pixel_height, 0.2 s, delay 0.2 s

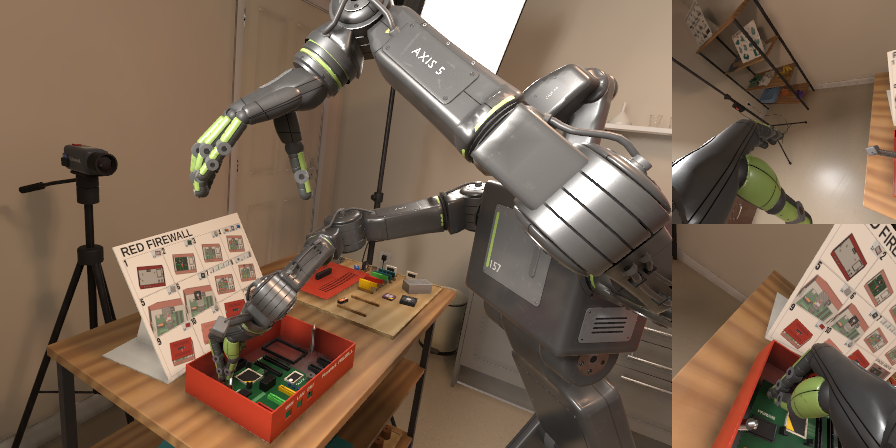R -167 518 723, 1 100 -1, -81 1 59, 0, tips 13 40 125, 23 46 124, 6 48 124, -10 41 61, -21 40 56. L -84 89 478, 0 100 0, 97 0 24, 96, tips 15 12 123, 21 -106 124, 4 -106 125, -13 -107 122, -28 -104 102. Base. Camera 568, 3 25 97, 99 -11 0

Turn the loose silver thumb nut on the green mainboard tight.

R223376044501571500500t503508498i501502500m500500501r500500500l500500500 L254187478500500500500 B500500500
